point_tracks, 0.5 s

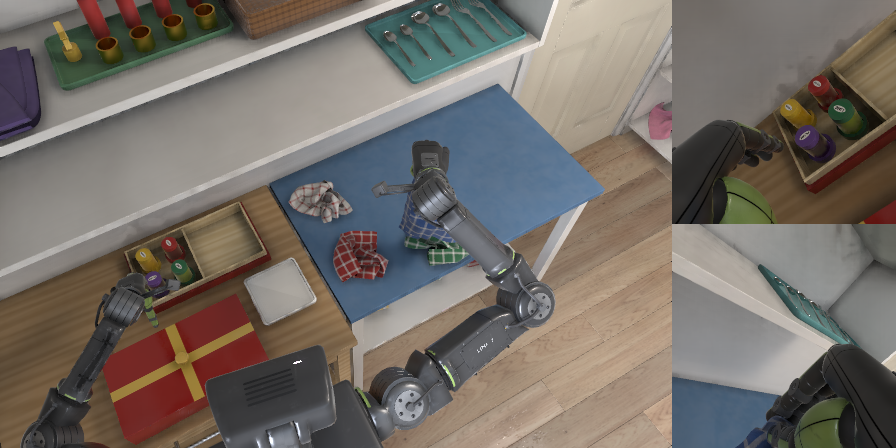R 184 -127 1233, 6 13 99, 4 -99 12, 0, tips 13 38 125, 21 51 126, 4 50 126, -12 47 121, -28 49 109. L -454 190 1335, 3 54 84, 44 75 -50, 96, tips 15 12 123, 21 -106 124, 4 -106 125, -13 -107 122, -28 -104 102. Base. Camera 2206, -4 -54 -84
0: (422.5, 152.5, 1.114)
1: (417.2, 170.5, 1.232)
2: (417.4, 161.7, 1.234)
3: (0.013, 0.038, 0.125)
4: (0.021, 0.051, 0.126)
5: (0.004, 0.050, 0.126)
6: (-0.012, 0.047, 0.121)
7: (-0.028, 0.049, 0.109)
10: (130.1, 278.7, 1.234)
11: (153.8, 321.5, 1.306)
12: (140.8, 282.3, 1.364)
13: (0.015, 0.012, 0.123)
14: (0.021, -0.106, 0.124)
15: (0.004, -0.106, 0.125)
16: (-0.013, -0.107, 0.122)
17: (-0.028, -0.104, 0.102)
base: (0.000, 0.000, 0.000)

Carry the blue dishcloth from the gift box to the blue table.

0: (418.0, 152.2, 1.111)
1: (413.3, 170.3, 1.228)
2: (413.5, 161.5, 1.231)
3: (0.016, 0.056, 0.118)
4: (0.020, 0.040, 0.122)
5: (0.004, 0.045, 0.123)
7: (-0.027, 0.050, 0.109)
10: (126.9, 279.9, 1.236)
11: (151.1, 322.6, 1.307)
12: (138.2, 283.3, 1.365)
base: (-0.004, -0.021, 0.000)
